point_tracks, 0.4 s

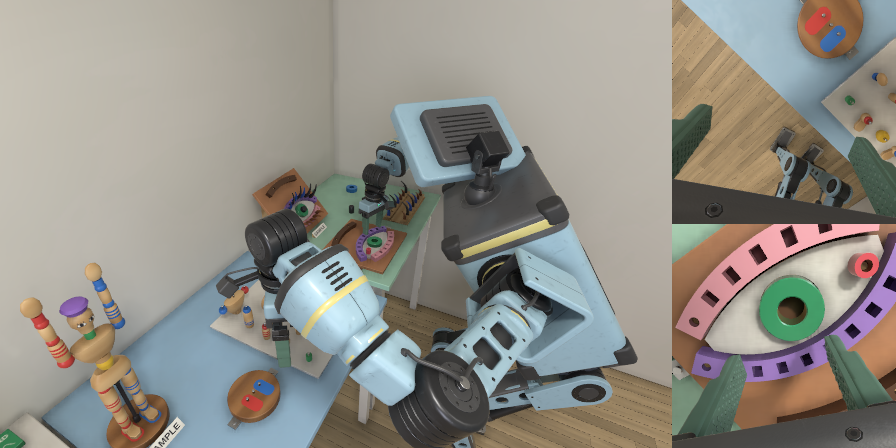R 134 13 1274, 0 85 53, -71 37 -60, 64. L -91 196 625, -1 85 53, -9 -53 85, 110. Base. Camera 1492, -1 -85 -53
0: (373.2, 197.7, 1.211)
1: (378.4, 222.3, 1.299)
2: (363.8, 230.8, 1.249)
10: (279.8, 280.7, 0.562)
11: (286.1, 304.9, 0.680)
12: (283.5, 361.9, 0.570)
base: (0.000, 0.000, 0.000)

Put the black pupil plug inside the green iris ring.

0: (362.5, 181.9, 1.294)
1: (365.4, 206.6, 1.378)
2: (357.0, 212.7, 1.337)
10: (279.9, 280.5, 0.562)
11: (286.2, 304.8, 0.681)
12: (283.6, 361.7, 0.570)
